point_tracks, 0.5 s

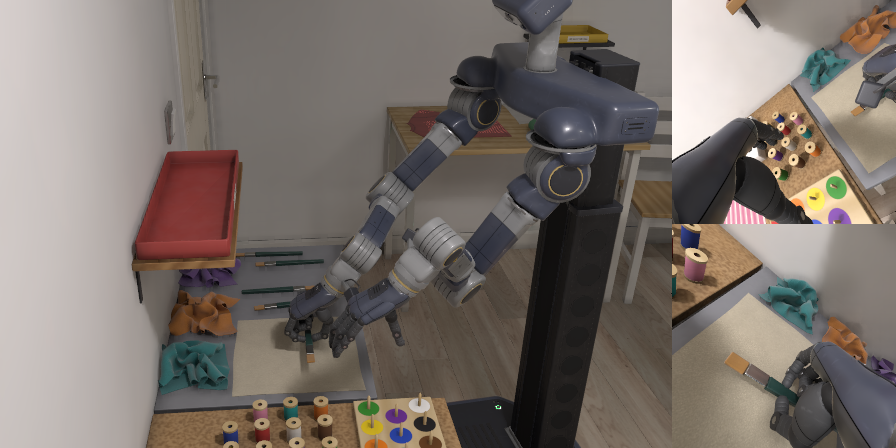R -61 257 1535, 0 89 45, -100 4 -8, 4, tips 18 33 106, 19 59 108, 6 45 64, -10 41 58, -22 41 52. L 58 215 1279, 0 89 45, 100 -4 8, 96, tips 15 12 123, 21 -106 124, 4 -106 125, -13 -107 122, -28 -104 102. Base. Camera 942, 0 -90 -44
0: (306.4, 294.2, 1.481)
1: (312.6, 340.5, 1.536)
2: (301.8, 341.1, 1.534)
3: (0.018, 0.033, 0.106)
4: (0.019, 0.059, 0.108)
5: (0.006, 0.045, 0.064)
6: (-0.010, 0.041, 0.058)
7: (-0.022, 0.041, 0.052)
10: (368.6, 284.6, 1.226)
11: (398.5, 339.3, 1.284)
12: (335.3, 342.7, 1.275)
13: (0.015, 0.012, 0.123)
14: (0.021, -0.106, 0.124)
15: (0.004, -0.106, 0.125)
16: (-0.013, -0.107, 0.122)
17: (-0.028, -0.104, 0.102)
base: (0.000, 0.000, 0.000)

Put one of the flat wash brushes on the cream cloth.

0: (305.6, 305.9, 1.483)
1: (310.8, 352.0, 1.537)
2: (301.6, 352.4, 1.535)
3: (0.018, 0.036, 0.104)
4: (0.019, 0.054, 0.106)
6: (-0.010, 0.042, 0.058)
7: (-0.021, 0.040, 0.053)
10: (368.5, 284.5, 1.226)
11: (398.4, 339.2, 1.284)
12: (335.2, 342.5, 1.275)
